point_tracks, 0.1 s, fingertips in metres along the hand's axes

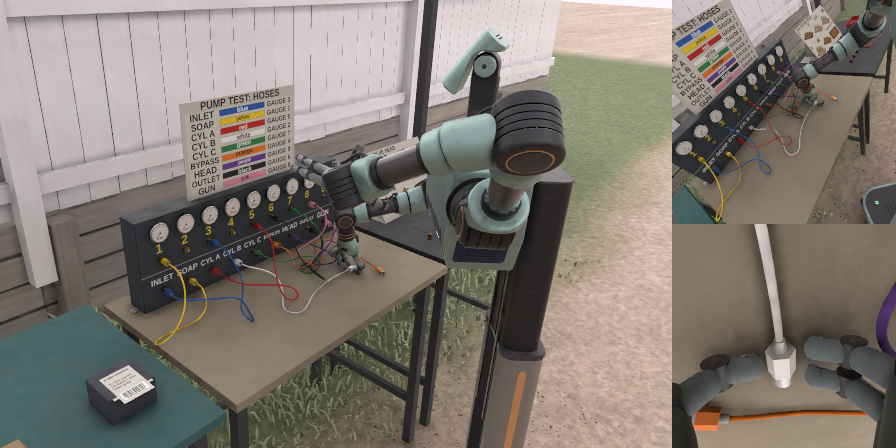R 52 161 2000, 11 80 59, -66 -39 64, 28, tips 0 -23 129, 12 22 131, -12 22 131. L 10 -83 1214, -3 -8 100, 90 44 6, 126, tips 0 102 126, 12 -103 129, -12 -103 129. Base. Camera 981, 3 -91 -42
0: (346.6, 242.2, 1.929)
1: (354.5, 271.7, 1.985)
2: (345.3, 265.7, 2.016)
3 thumb: (0.000, -0.023, 0.129)
4 index: (0.012, 0.022, 0.131)
5 middle: (-0.012, 0.022, 0.131)
10: (342.2, 184.7, 1.094)
11: (370.3, 199.1, 1.218)
12: (309.1, 168.7, 1.209)
13 thumb: (0.000, 0.102, 0.126)
14 index: (0.012, -0.103, 0.129)
15 middle: (-0.012, -0.103, 0.129)
base: (0.000, 0.000, 0.000)

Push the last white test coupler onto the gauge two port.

0: (346.5, 242.9, 1.930)
1: (354.4, 272.3, 1.986)
2: (345.1, 266.3, 2.017)
4 index: (0.012, 0.021, 0.130)
5 middle: (-0.012, 0.023, 0.131)
10: (342.1, 184.8, 1.094)
11: (370.2, 199.1, 1.219)
12: (309.0, 168.7, 1.209)
13 thumb: (0.000, 0.102, 0.125)
14 index: (0.012, -0.103, 0.128)
15 middle: (-0.012, -0.103, 0.128)
